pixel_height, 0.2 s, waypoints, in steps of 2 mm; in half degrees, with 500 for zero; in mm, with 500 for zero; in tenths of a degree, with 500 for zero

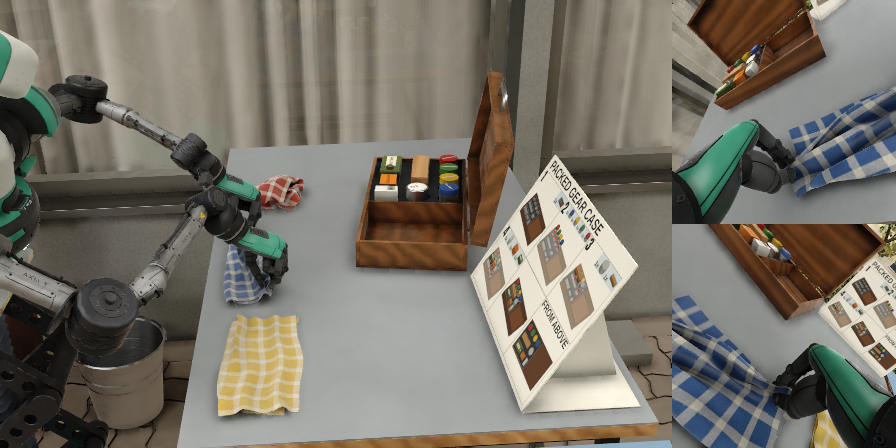R -158 852 1410, 2 100 2, 97 -2 26, 0, tips 15 32 125, 23 46 124, 6 47 126, -10 41 57, -22 42 51. L -227 854 1635, 0 100 0, -96 0 -27, 1, tips 15 -33 125, 23 -49 125, 6 -48 126, -10 -42 56, -22 -41 52. Base. Camera 1702, -1 46 89, 100 3 0

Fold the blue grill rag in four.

R268273431500500500500t502517495i498495498m499492496r500502499l500500500 L245223430500500500499t501481494i498509497m499508495r500498499l500500500 B500500500
